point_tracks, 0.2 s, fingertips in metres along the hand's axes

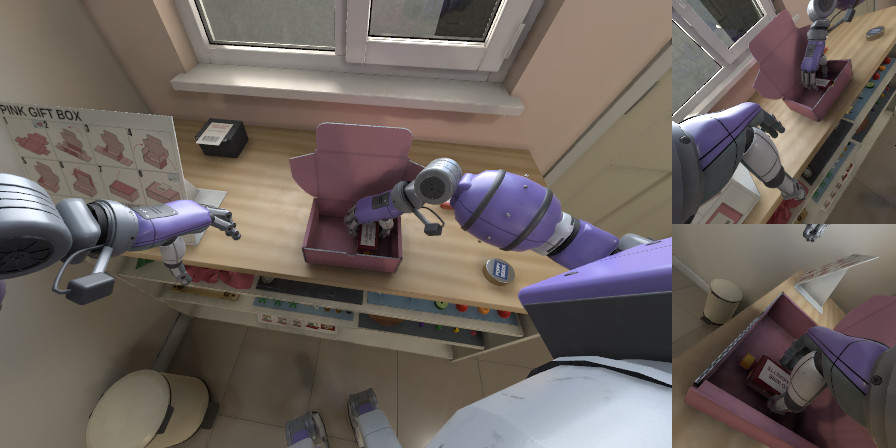R 80 21 599, 1 49 87, -99 -10 7, 53, tips 15 11 125, 21 80 126, 4 80 126, -12 80 122. L -214 52 407, 0 59 81, -53 68 -50, 88, tips 15 4 124, 21 -99 126, 4 -98 126, -12 -99 122. Base. Head -18 54. Camera 1391, 0 -59 -81
0: (373.1, 204.6, 0.494)
1: (381.8, 233.1, 0.596)
2: (352.3, 230.0, 0.601)
3 thumb: (0.015, 0.011, 0.125)
4 index: (0.021, 0.080, 0.126)
5 middle: (0.004, 0.080, 0.126)
6 ring: (-0.012, 0.080, 0.122)
10: (170.0, 208.1, 0.311)
11: (182.2, 278.8, 0.380)
12: (232.7, 231.1, 0.434)
13 thumb: (0.015, 0.004, 0.124)
14 index: (0.021, -0.099, 0.126)
15 middle: (0.004, -0.098, 0.126)
16 ring: (-0.012, -0.099, 0.122)
base: (0.000, 0.000, 0.000)
head: (-0.314, 0.945)

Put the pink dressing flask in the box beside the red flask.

0: (375.7, 193.5, 0.468)
1: (388.0, 225.8, 0.569)
2: (350.1, 221.9, 0.575)
3 thumb: (0.015, 0.003, 0.125)
4 index: (0.021, 0.089, 0.126)
5 middle: (0.004, 0.089, 0.126)
6 ring: (-0.012, 0.089, 0.122)
10: (169.9, 208.1, 0.311)
11: (182.3, 278.7, 0.380)
12: (232.7, 231.1, 0.434)
16 ring: (-0.012, -0.099, 0.121)
